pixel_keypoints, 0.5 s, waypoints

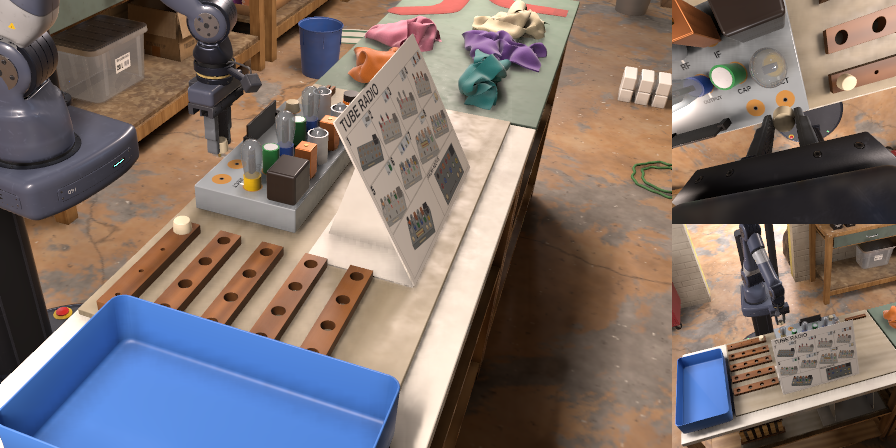R -208 -146 1276, -4 83 56, -36 51 -78, 30. Base. Camera 750, 4 -82 -57

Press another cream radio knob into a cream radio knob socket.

R398270538403358527397364546 B500501500
